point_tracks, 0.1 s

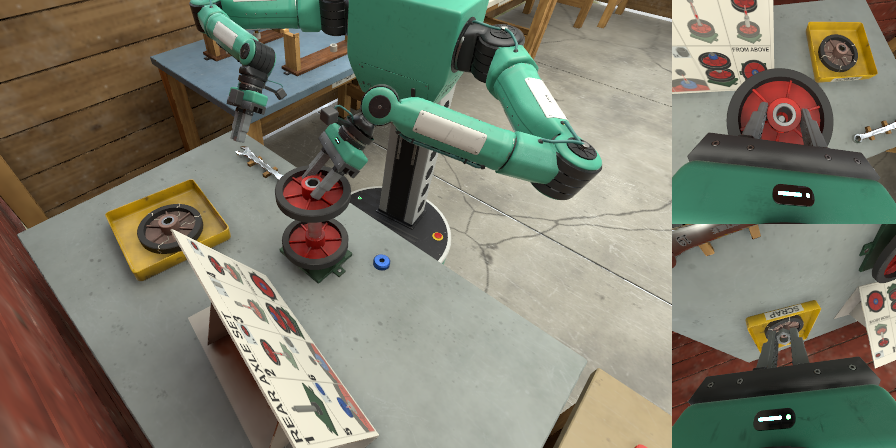R -261 -234 1034, -29 94 18, 71 34 -61, 18. L -47 -82 804, -63 68 37, -37 -69 63, 47. Base. Camera 764, 2 -68 -73
0: (248.4, 90.5, 1.012)
1: (233.3, 134.1, 1.045)
2: (241.2, 137.0, 1.022)
10: (349.3, 139.4, 0.759)
11: (307.0, 173.5, 0.825)
12: (317.7, 193.7, 0.783)
base: (0.000, 0.000, 0.000)

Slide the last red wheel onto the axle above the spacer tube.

0: (248.5, 90.5, 1.011)
1: (235.2, 134.7, 1.039)
2: (239.4, 136.2, 1.027)
10: (349.6, 147.1, 0.772)
11: (308.6, 181.5, 0.835)
12: (317.6, 198.7, 0.799)
